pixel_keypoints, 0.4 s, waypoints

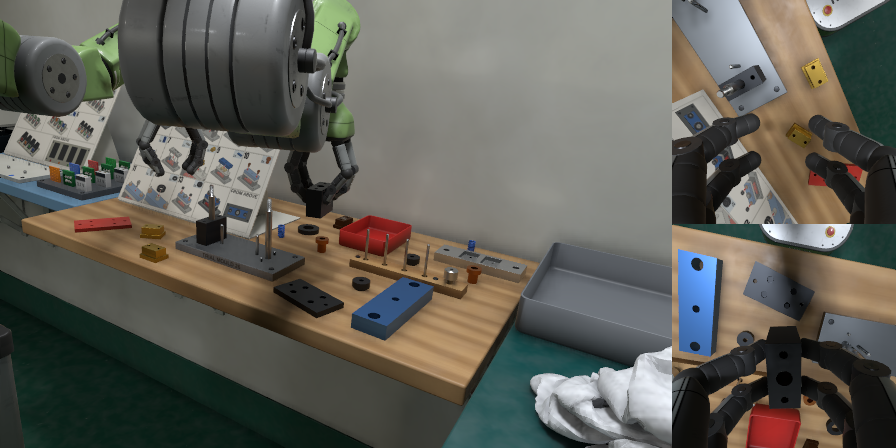R -25 -50 844, -6 95 31, -94 -15 30, 19, tips 18 -17 145, 18 18 146, -18 18 146, -18 -17 146. L -308 -110 977, -6 95 31, -87 10 -48, 40, tips 19 28 147, 18 -28 147, -18 -28 146, -18 28 146. Base. Camera 388, 7 -95 -32

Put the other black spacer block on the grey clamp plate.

R439301561444409559433405558t500530482i500456470m500456470r500544470 L320312499307412493337407504t500501499i500500500m500500500r500500500
